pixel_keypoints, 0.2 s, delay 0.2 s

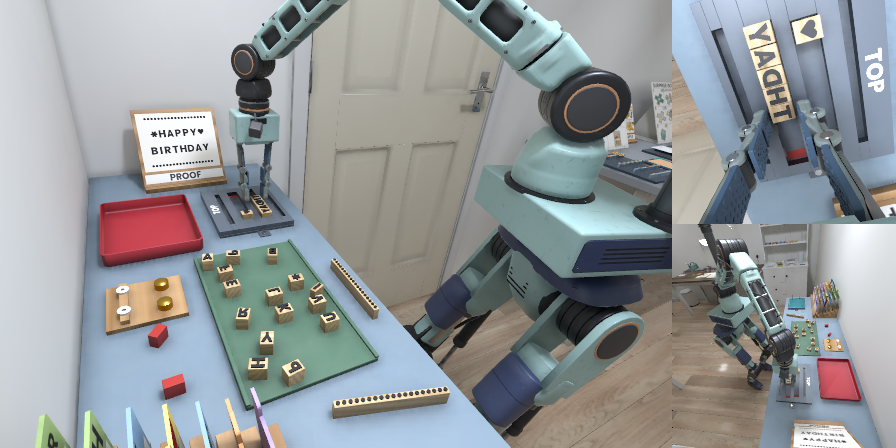R -190 -80 899, -9 87 48, -88 15 -45, 30. Base. Camera 427, 9 -87 -48

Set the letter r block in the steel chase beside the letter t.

R417359454429437455406439460 B500500500
